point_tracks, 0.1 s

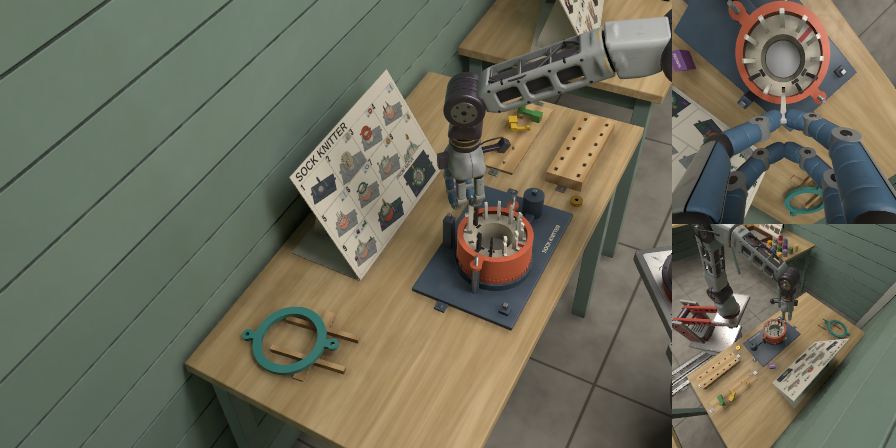R 259 -50 1535, 10 69 72, 24 69 -69, 0, tips 18 -8 146, 18 8 146, -18 5 145, -18 -5 145. Camera 1335, -10 -68 -72
0: (463.3, 153.9, 1.449)
1: (460.4, 195.1, 1.542)
2: (463.8, 201.6, 1.528)
3: (0.018, -0.008, 0.146)
4: (0.018, 0.008, 0.146)
5: (-0.018, 0.005, 0.145)
6: (-0.018, -0.005, 0.145)

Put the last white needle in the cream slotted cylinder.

0: (464.6, 165.2, 1.470)
1: (461.6, 205.1, 1.563)
2: (465.0, 211.6, 1.549)
3: (0.018, 0.015, 0.132)
4: (0.018, -0.025, 0.124)
5: (-0.018, -0.027, 0.124)
6: (-0.018, 0.025, 0.125)
